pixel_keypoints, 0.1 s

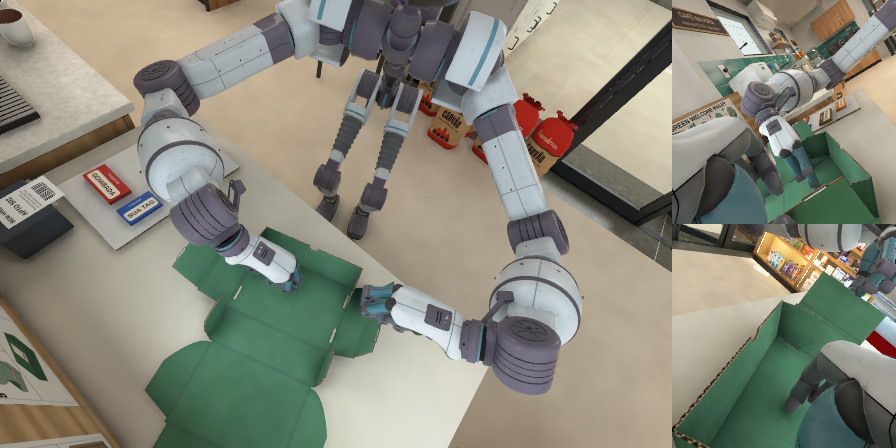R -141 124 742, -16 50 85, 92 39 -6, 42, tips 25 15 153, 21 101 154, 9 54 93. L 77 171 629, -54 29 79, 76 57 31, 12, tips 24 -36 133, 26 -81 135, 9 -54 93. Base. Camera 740, 16 -50 -85

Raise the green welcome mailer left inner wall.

R439555524424576520451594523t497500501i499511501m500500500 L590632455551649465541639471t500500500i500500500m500500500 B500500500
